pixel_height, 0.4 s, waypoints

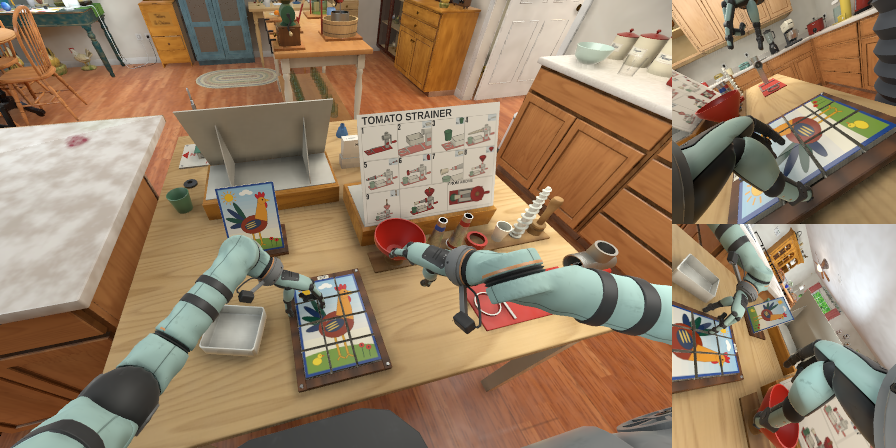R 150 453 310, -8 94 33, -73 -28 62, 47, tips 13 -1 104, 13 80 105, 5 37 62. L -62 605 298, 20 92 -34, -96 12 -23, 43, tips 12 -1 105, 13 -77 106, 5 -37 62. Base. Camera 644, 1 72 69, 100 -1 0

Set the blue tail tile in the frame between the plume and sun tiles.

R407267192500500500499t500500500i500500500m500500499 L306307042500500500501t500500500i500500500m500500499 B500500500
